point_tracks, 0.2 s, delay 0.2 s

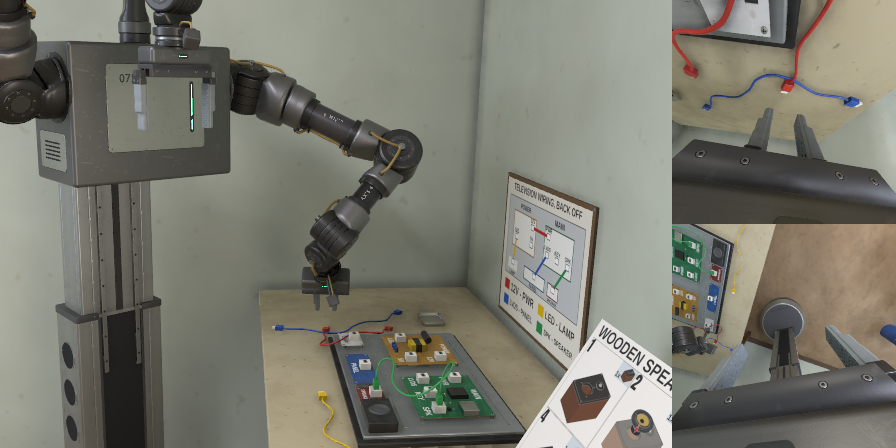R -265 -169 1220, -2 98 21, -73 13 -67, 110. L -24 197 1790, -1 67 75, -100 -3 2, 30. Base. Camera 640, 2 -98 -21
0: (173.9, 46.8, 1.195)
1: (208.7, 119.7, 1.264)
2: (139.9, 122.4, 1.177)
10: (325.0, 273.7, 1.700)
11: (314.7, 303.6, 1.790)
12: (335.4, 304.3, 1.790)
base: (0.000, 0.000, 0.000)

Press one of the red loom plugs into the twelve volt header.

0: (174.1, 46.6, 1.196)
1: (208.8, 119.6, 1.265)
2: (140.1, 122.2, 1.178)
10: (320.5, 280.2, 1.696)
11: (315.6, 305.9, 1.795)
12: (334.1, 306.9, 1.789)
